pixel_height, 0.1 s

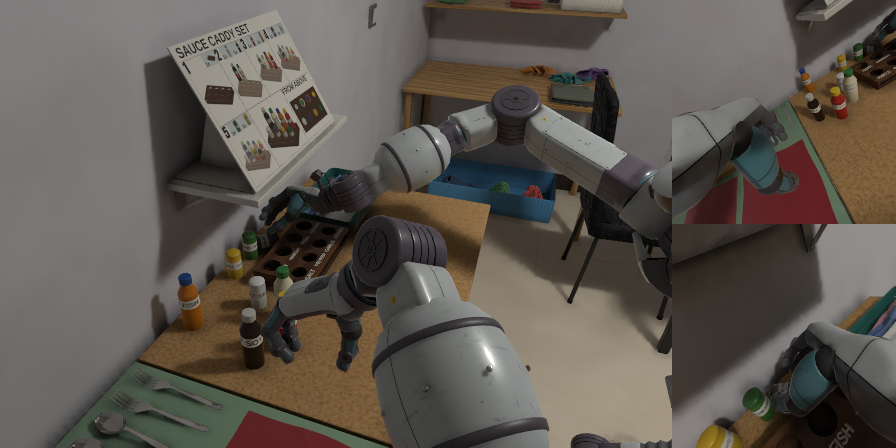R -174 695 1106, -76 60 -27, -30 4 95, 49, tips 21 23 153, 30 93 154, 6 93 155. L -28 555 522, 0 100 0, 94 0 -35, 61, tips 21 -17 153, 30 -99 155, 6 -99 155. Base. Camera 768, 0 53 85, 100 0 0

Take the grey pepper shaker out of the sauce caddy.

R265224067501497497499i500500500m500500499 L316352212t500500500i500500500 B500500500
